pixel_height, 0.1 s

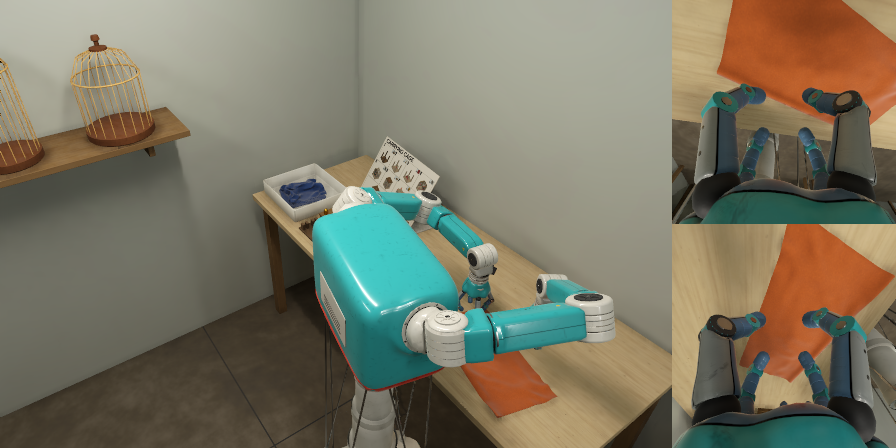R 565 1185 1035, -2 100 5, -100 -2 3, 54, tips 0 -34 123, 34 0 123, 0 33 123, -34 0 123. L 411 1190 1163, 0 100 0, 100 0 -1, 54, tips 0 34 123, 34 0 123, 0 -34 123, -34 0 123. Base. Camera 1353, -1 59 81, 100 2 0

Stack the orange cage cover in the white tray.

R529334162499482499499t500500500i500500500m500500500r499500500 L471312157500482500499t500500500i500500500m500500500r500500500 B500500500
